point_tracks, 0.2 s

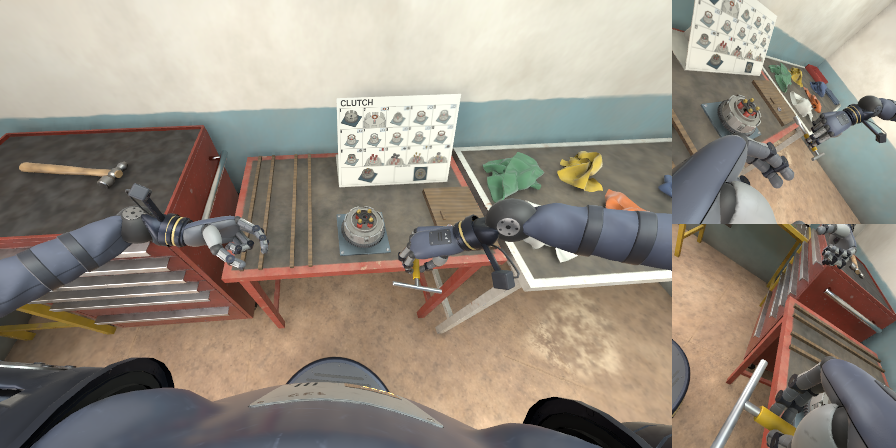R 190 103 570, 0 57 82, -99 -14 10, 10, tips 15 34 124, 23 59 125, 7 59 125, -10 43 56, -22 42 51. L -168 60 481, 76 62 -21, -59 51 -63, 40, tips 15 -19 125, 24 -74 125, 7 -75 126, -9 -40 66, -21 -39 59. Base. Camera 1475, 0 -58 -82
0: (432.4, 240.4, 0.472)
1: (422.1, 267.7, 0.569)
2: (408.9, 265.7, 0.572)
3: (0.015, 0.034, 0.124)
4: (0.023, 0.059, 0.125)
5: (0.007, 0.059, 0.125)
6: (-0.010, 0.043, 0.056)
7: (-0.022, 0.042, 0.051)
10: (211.2, 216.1, 0.507)
11: (237.6, 262.4, 0.462)
12: (262.1, 244.6, 0.500)
13: (0.015, -0.019, 0.125)
14: (0.024, -0.074, 0.125)
15: (0.007, -0.075, 0.126)
16: (-0.009, -0.040, 0.066)
17: (-0.021, -0.039, 0.059)
base: (0.000, 0.000, 0.000)

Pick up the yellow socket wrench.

0: (432.4, 240.3, 0.471)
1: (419.9, 267.3, 0.568)
2: (411.3, 266.0, 0.570)
3: (0.018, 0.053, 0.117)
4: (0.021, 0.049, 0.121)
5: (0.005, 0.051, 0.121)
10: (211.0, 216.2, 0.506)
11: (237.4, 262.5, 0.462)
12: (262.0, 244.7, 0.500)
13: (0.015, -0.020, 0.124)
16: (-0.010, -0.041, 0.065)
base: (0.052, 0.000, 0.001)
